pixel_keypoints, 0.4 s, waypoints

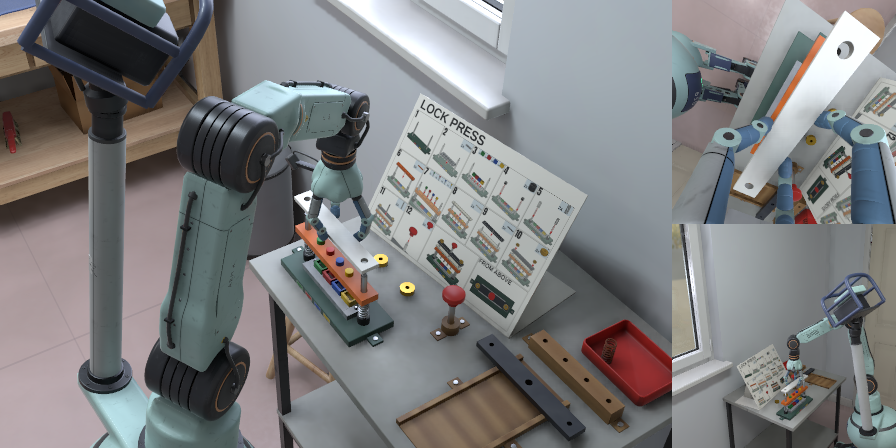R -2 7 1546, -4 77 64, 85 -31 43, 58, tips 0 -22 150, 37 24 147, -37 23 146. Base. Camera 1990, 0 -76 -65

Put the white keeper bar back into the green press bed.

R501439509483525511512508506t500519493i495487498m505486498
